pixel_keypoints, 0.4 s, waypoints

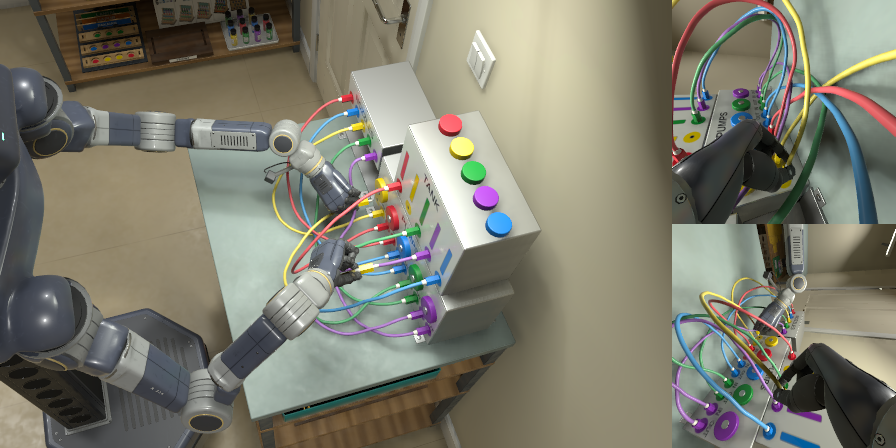R 33 87 1192, 68 20 71, -24 -85 47, 0, tips 15 38 125, 16 57 126, 7 45 64, -10 42 57, -21 41 52. L 42 -49 1518, 64 19 75, -29 -84 46, 0, tips 16 -36 125, 17 -56 126, 7 -45 64, -10 -43 57, -22 -41 52. Base. Camera 2194, 6 -50 -87

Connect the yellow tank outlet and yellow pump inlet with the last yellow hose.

R472553500t501511497i502490497m500500500r500500500l500500500 L488450500518460501522474499t500493498i501508498m500500500r500500500l500500500 B500500500
